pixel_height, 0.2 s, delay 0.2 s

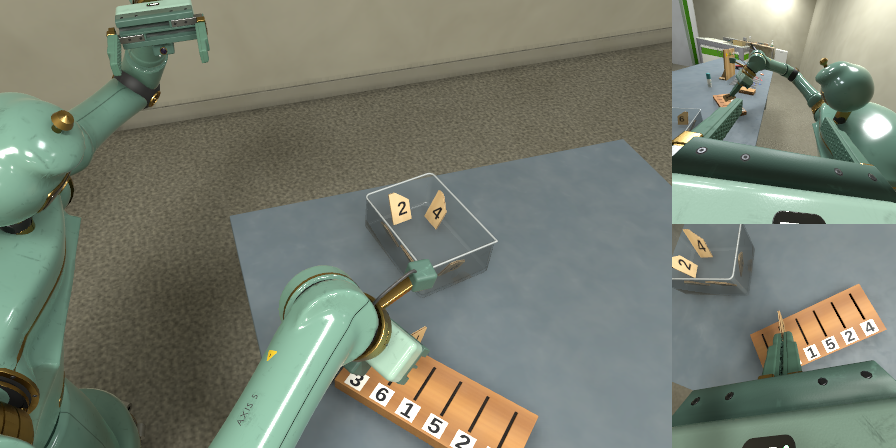R 77 615 407, 42 82 39, 68 0 -73, 2. L -248 428 754, 23 7 -97, -97 3 -23, 110. Camera 716, 0 71 71, 100 0 0

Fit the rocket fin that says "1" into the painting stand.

R417366077522482481499 L159058288
